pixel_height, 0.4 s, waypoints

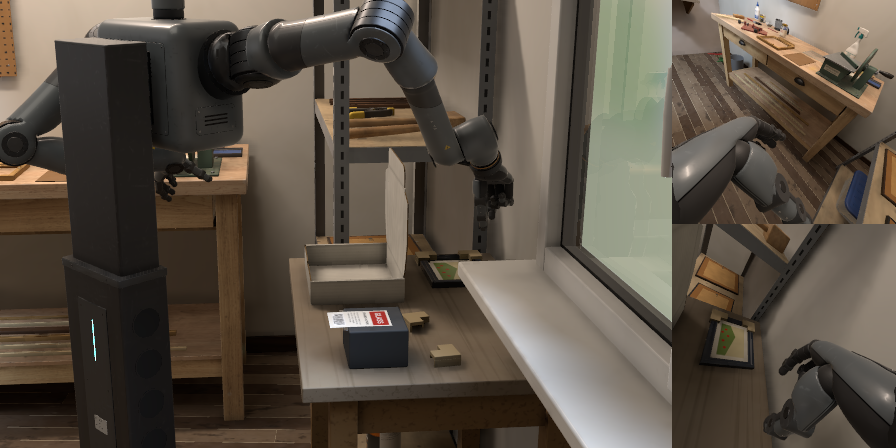R 324 498 1807, 7 100 1, 50 -4 86, 39, tips 16 8 124, 27 84 125, 6 44 74, -13 40 67. L -373 511 2195, 52 68 52, 84 -30 -45, 96, tips 17 13 122, 29 -106 123, 6 -107 125, -18 -107 121. Base. Camera 699, 0 27 96, 100 0 0

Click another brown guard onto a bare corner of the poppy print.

R489223189500500500502t500498500i500502500m500500500r500500500 L188182188 B500500500
